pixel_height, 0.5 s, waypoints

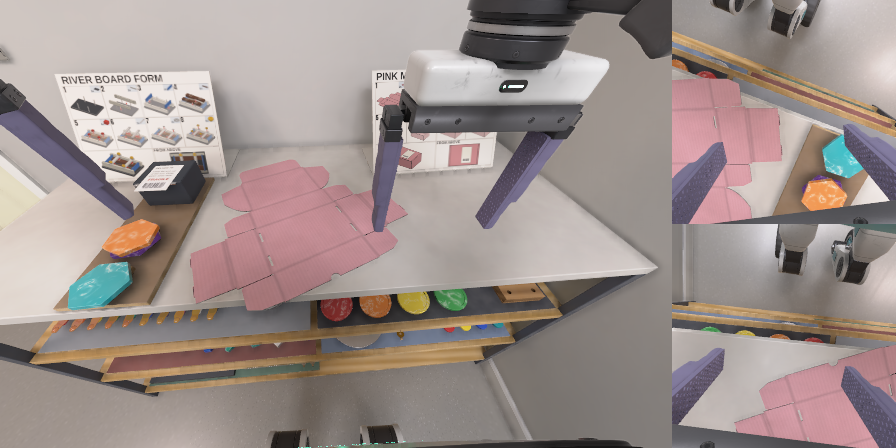R 123 197 203, 0 100 0, -100 0 -4, 128. L -300 174 153, 7 99 11, -83 12 -54, 128. Base. Camera 422, 0 72 70, 100 0 0

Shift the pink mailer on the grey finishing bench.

R432216226500500500500 L039258211500447479500 B500500500
